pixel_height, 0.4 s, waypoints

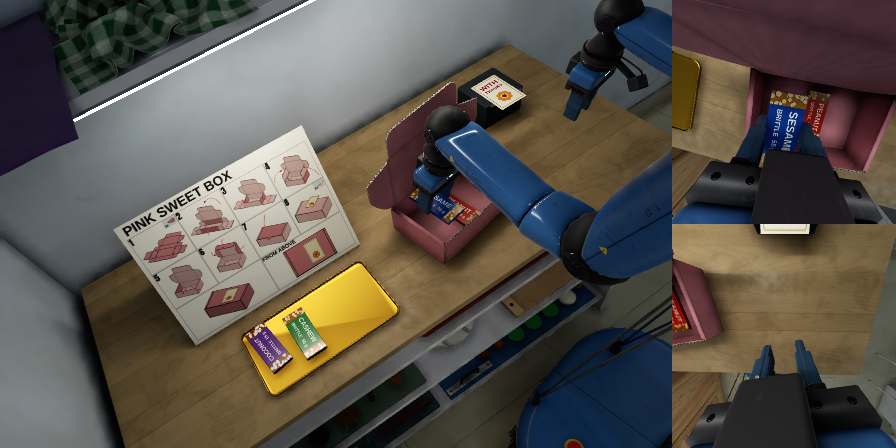R 366 766 825, -10 99 10, 74 0 67, 32. L 49 816 669, -12 98 13, 75 0 66, 47. Base. Camera 927, -15 78 61, 98 19 0

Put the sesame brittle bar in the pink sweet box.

R576107161 L435216046500499499495 B500500500
